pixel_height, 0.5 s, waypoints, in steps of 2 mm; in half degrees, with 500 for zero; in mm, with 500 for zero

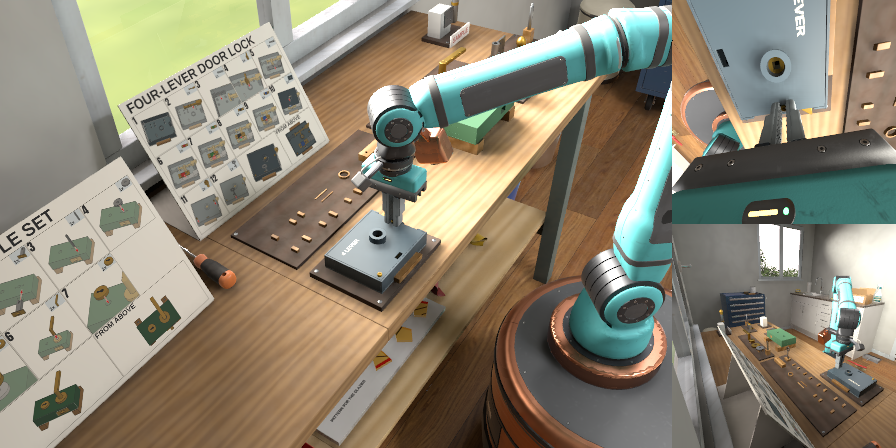R 66 829 971, -1 100 0, -84 0 54, 8. Camera 1737, -3 65 76, 100 5 0

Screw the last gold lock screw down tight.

R392217453499575499492
